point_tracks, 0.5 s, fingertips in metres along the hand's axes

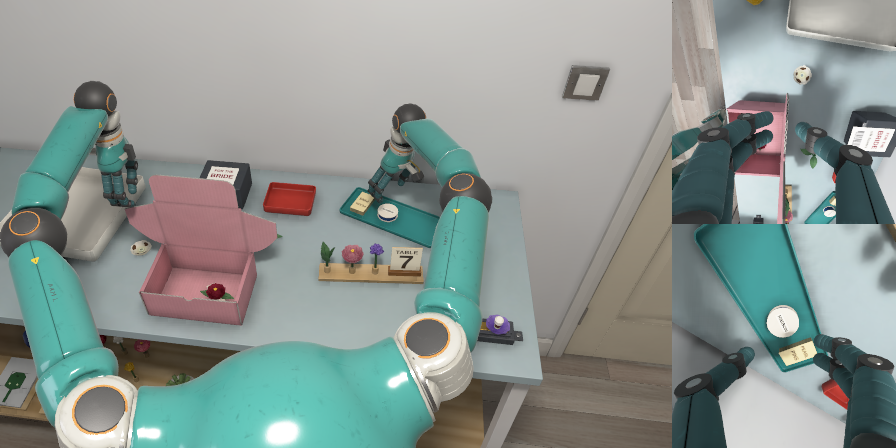R 136 -91 1446, -11 59 80, -77 45 -44, 65, tips 0 -42 146, 12 41 147, -12 41 147. L -447 -64 1225, 0 71 71, 12 -70 70, 24, tips 0 21 146, 12 -20 147, -12 -20 147. Base. Camera 1068, 0 -70 -71
0: (398.0, 154.6, 1.350)
1: (400.8, 180.0, 1.465)
2: (376.2, 194.3, 1.427)
3 thumb: (0.000, -0.042, 0.146)
4 index: (0.012, 0.041, 0.147)
5 middle: (-0.012, 0.041, 0.147)
10: (111.6, 148.8, 1.140)
11: (131.0, 186.7, 1.241)
12: (123.3, 200.3, 1.210)
13 thumb: (0.000, 0.021, 0.146)
14 index: (0.012, -0.020, 0.147)
15 middle: (-0.012, -0.020, 0.147)
base: (0.000, 0.000, 0.000)

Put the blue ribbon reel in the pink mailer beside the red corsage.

0: (398.1, 167.7, 1.385)
1: (401.0, 191.1, 1.500)
2: (376.9, 205.6, 1.463)
10: (111.5, 148.8, 1.140)
11: (131.0, 186.6, 1.241)
12: (123.2, 200.4, 1.209)
13 thumb: (0.000, 0.022, 0.146)
